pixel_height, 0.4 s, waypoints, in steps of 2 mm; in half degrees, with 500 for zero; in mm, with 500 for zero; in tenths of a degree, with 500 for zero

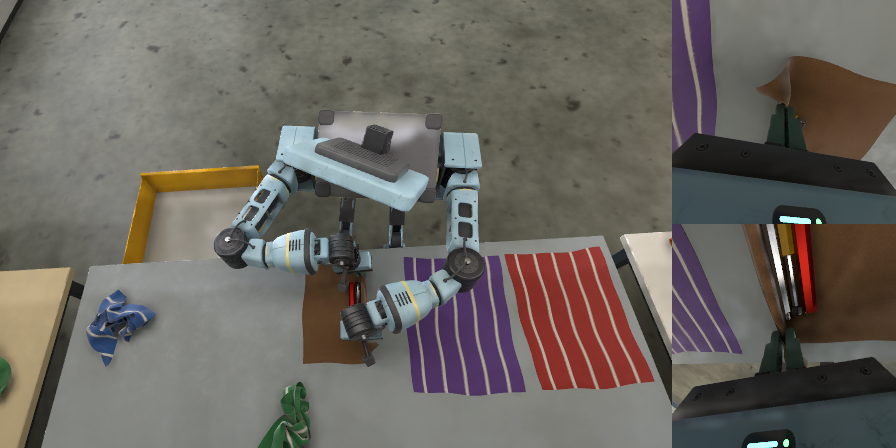R 23 1131 390, 27 96 1, -96 27 1, 7. L 28 1131 194, 10 99 0, -99 10 -2, 2. Base. Camera 2000, -4 89 45, 100 5 0

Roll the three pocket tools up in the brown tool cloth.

R349273430500500486499 L353336430500500495498 B500500500
